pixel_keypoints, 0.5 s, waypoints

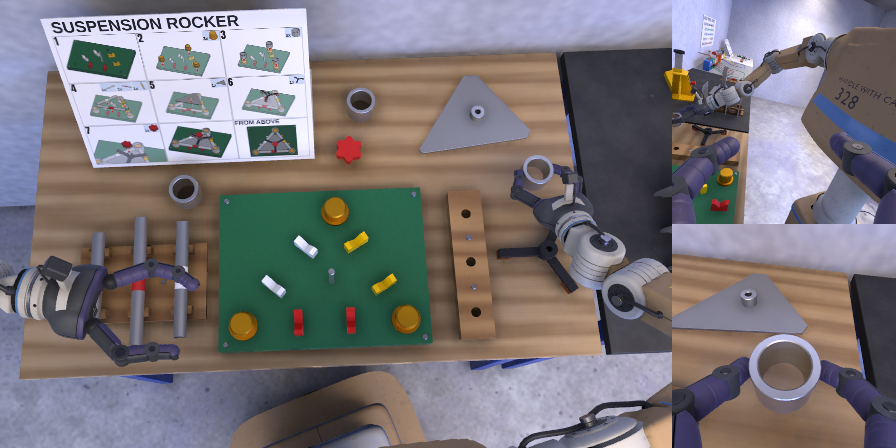R 358 -90 1154, -13 -61 78, 99 -16 5, 47, tips 0 -32 146, 0 32 146. L -187 108 765, 99 16 2, -12 81 -58, 72, tips 0 45 146, 0 -44 147. Base. Camera 1159, 0 -28 -96

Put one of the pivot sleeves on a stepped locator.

R715528445659477445685459449t500520495i500471491 L241611500330692498351583502t500501499i500500500 B500500500
